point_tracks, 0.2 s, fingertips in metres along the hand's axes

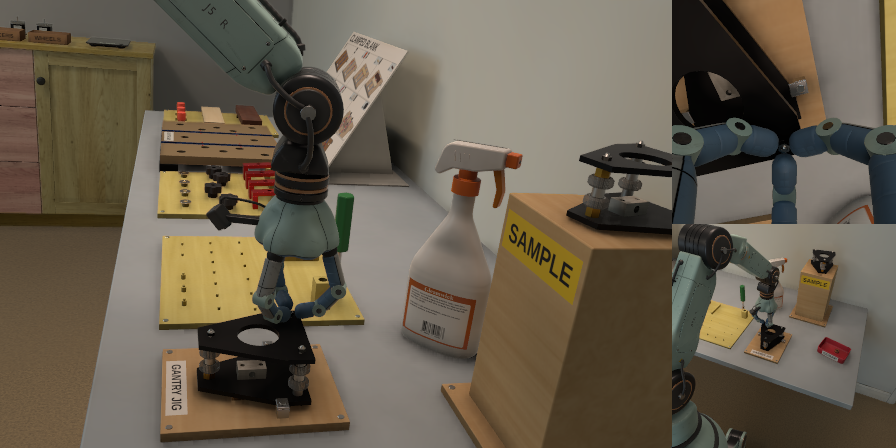R -55 109 776, -10 93 34, 54 -24 81, 10, tips 0 -13 133, 12 7 132, -11 7 132. Base. Camera 440, 10 -93 -34
0: (297.2, 220.0, 0.735)
1: (281.2, 319.0, 0.764)
2: (296.4, 310.0, 0.788)
3 thumb: (0.000, -0.013, 0.133)
4 index: (0.012, 0.007, 0.132)
5 middle: (-0.011, 0.007, 0.132)
base: (0.000, 0.000, 0.000)

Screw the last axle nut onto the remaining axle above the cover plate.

0: (297.3, 220.1, 0.735)
1: (285.7, 318.2, 0.766)
2: (292.2, 310.8, 0.785)
3 thumb: (0.000, -0.009, 0.133)
4 index: (0.008, 0.005, 0.132)
5 middle: (-0.007, 0.004, 0.132)
